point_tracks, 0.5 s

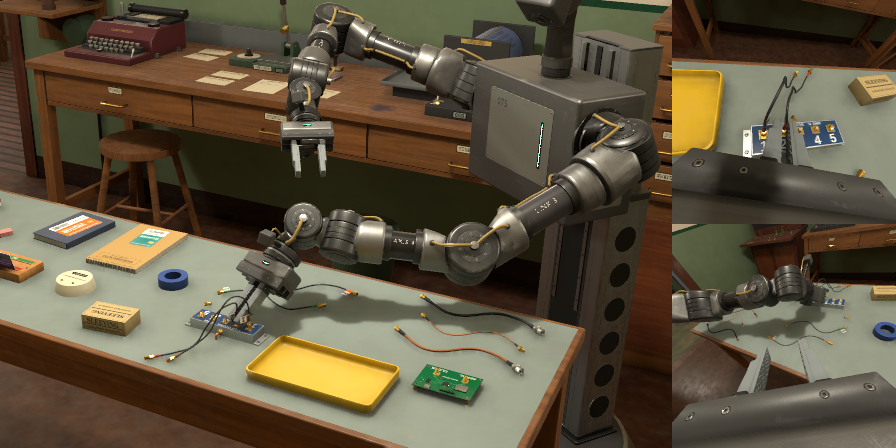R -53 -112 1902, 9 78 -62, -99 3 -11, 40. L -176 167 1647, -56 78 -28, -72 -29 63, 8. Camera 849, 2 -92 -40
0: (305.2, 127.4, 1.976)
1: (323.8, 168.7, 1.905)
2: (294.9, 169.4, 1.899)
10: (275.4, 263.0, 1.680)
11: (231.9, 313.5, 1.656)
12: (242.0, 318.9, 1.638)

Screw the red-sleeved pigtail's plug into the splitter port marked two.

0: (305.2, 127.4, 1.976)
1: (323.9, 168.7, 1.905)
2: (294.9, 169.4, 1.899)
10: (283.0, 266.6, 1.665)
11: (234.6, 312.9, 1.654)
12: (239.8, 317.7, 1.638)
